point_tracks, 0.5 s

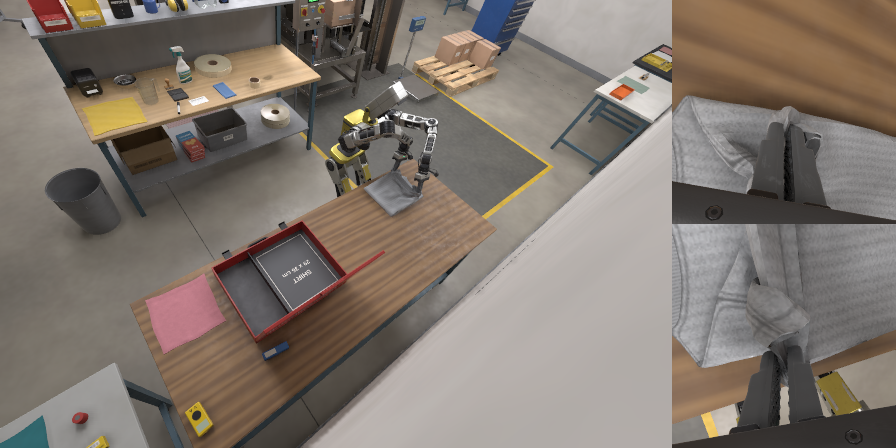R 406 -377 2121, -25 77 58, -71 26 -66, 8. L 543 -217 2024, -9 89 45, -71 26 -66, 3. Base. Camera 1512, 13 -59 -80
0: (401.0, 152.0, 2.051)
1: (395.5, 167.6, 2.130)
2: (393.1, 168.2, 2.111)
10: (422.1, 172.1, 1.970)
11: (417.2, 190.1, 2.016)
12: (419.1, 189.5, 2.031)
base: (0.000, 0.000, 0.000)

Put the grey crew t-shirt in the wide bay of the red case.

0: (403.4, 153.8, 2.094)
1: (397.0, 169.3, 2.167)
2: (394.9, 169.6, 2.148)
10: (424.1, 173.5, 2.013)
11: (418.8, 191.2, 2.053)
12: (420.2, 190.9, 2.067)
